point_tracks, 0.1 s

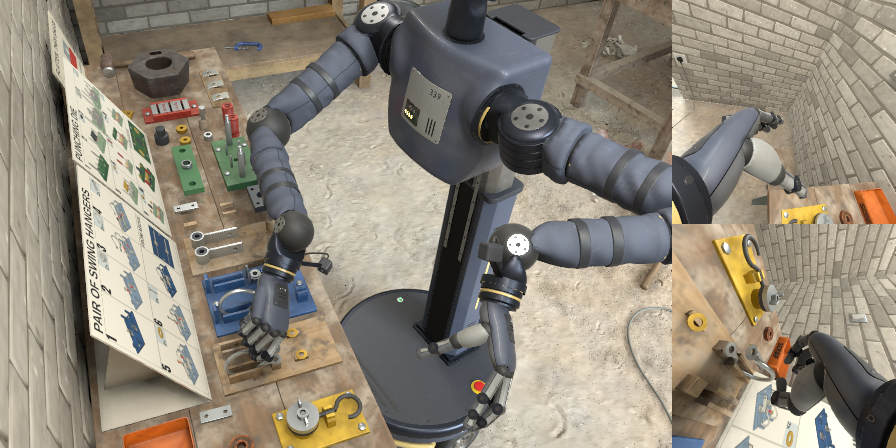R -160 218 1116, -67 67 31, 34 65 -68, 13, tips 18 27 106, 18 66 108, 6 43 74, -10 40 66, -22 39 60. L 158 230 894, -75 64 18, -49 -71 50, 96, tips 15 12 123, 21 -106 124, 4 -106 125, -13 -107 122, -28 -104 102. Base. Camera 1025, 3 -72 -69
0: (288.5, 303.0, 1.079)
1: (242.2, 338.9, 1.127)
2: (246.8, 353.4, 1.105)
3: (0.018, 0.027, 0.106)
4: (0.018, 0.066, 0.108)
5: (0.006, 0.043, 0.074)
6: (-0.010, 0.040, 0.066)
7: (-0.022, 0.039, 0.060)
10: (514.4, 334.0, 0.872)
11: (423.8, 352.1, 0.923)
12: (471.2, 421.1, 0.864)
13: (0.015, 0.012, 0.123)
14: (0.021, -0.106, 0.124)
15: (0.004, -0.106, 0.125)
16: (-0.013, -0.107, 0.122)
17: (-0.028, -0.104, 0.102)
base: (0.000, 0.000, 0.000)

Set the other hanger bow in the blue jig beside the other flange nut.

0: (288.1, 307.7, 1.085)
1: (242.1, 342.4, 1.135)
2: (246.4, 357.0, 1.113)
3: (0.018, 0.027, 0.107)
4: (0.017, 0.066, 0.108)
5: (0.006, 0.044, 0.074)
7: (-0.021, 0.039, 0.060)
10: (514.3, 333.8, 0.872)
11: (423.7, 351.9, 0.923)
12: (471.1, 420.9, 0.865)
